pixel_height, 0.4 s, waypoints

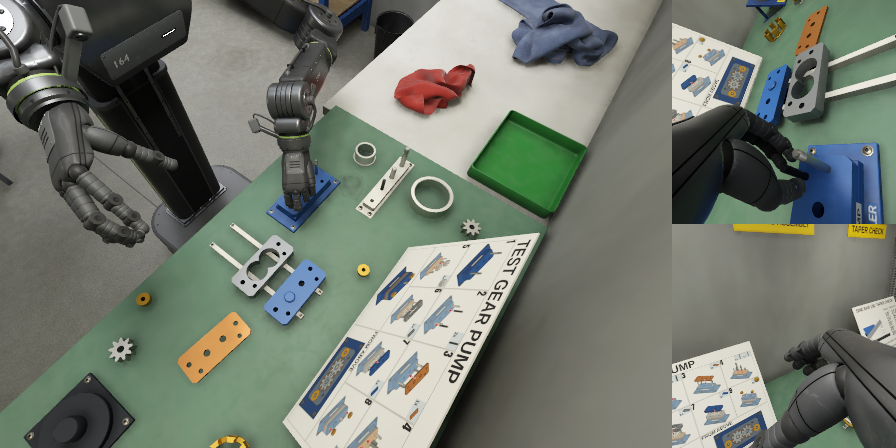R -183 316 201, 75 65 -15, -2 -21 -98, 81, tips 13 -10 103, 18 89 104, 3 90 105, -11 90 102, -24 88 86. L -60 624 391, 7 100 -2, -5 2 100, 16, tips 13 -25 104, 20 -53 105, 6 -55 105, -8 -34 54, -18 -34 49. Base. Camera 690, 4 88 47, 100 -4 0

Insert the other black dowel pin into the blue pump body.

R153192374500500500500 L301181122500502501501t500500500i500499500m499500500r500501501l500501501 B500500500
